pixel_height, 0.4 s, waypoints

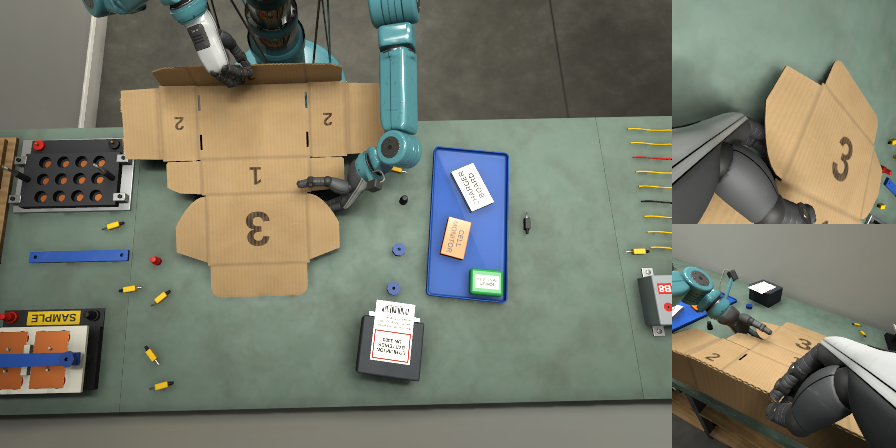R -176 819 516, 45 88 12, 4 11 -99, 0, tips 16 37 123, 21 50 124, 4 50 125. L -61 945 300, -99 10 -3, -10 -94 34, 59, tips 15 -10 124, 21 -84 125, 4 -84 125. Base. Camera 1007, 0 97 24, 100 0 0

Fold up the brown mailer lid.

R251076121492501500500t501514495i499493496m500495498 L305195061500500500501t500500500i500499500m500499500 B500500500
